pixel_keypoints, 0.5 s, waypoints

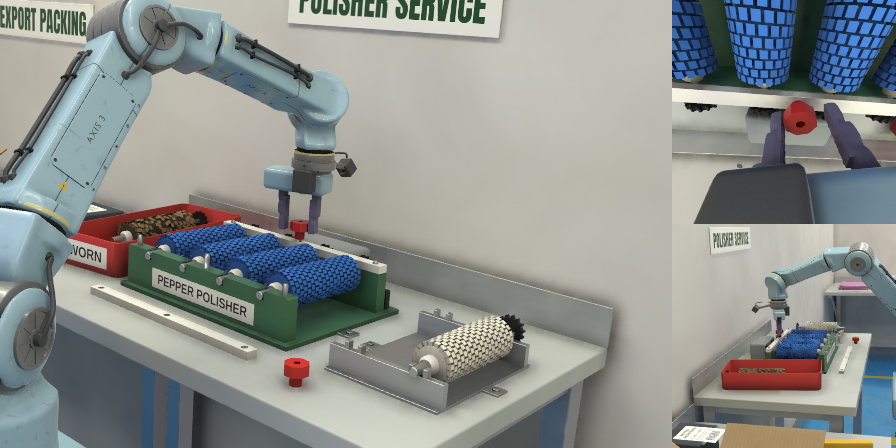R -42 2 1351, -7 97 23, -92 -15 37, 40. Camera 404, 7 -97 -22

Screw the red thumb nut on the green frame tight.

R480387508492497526457498491
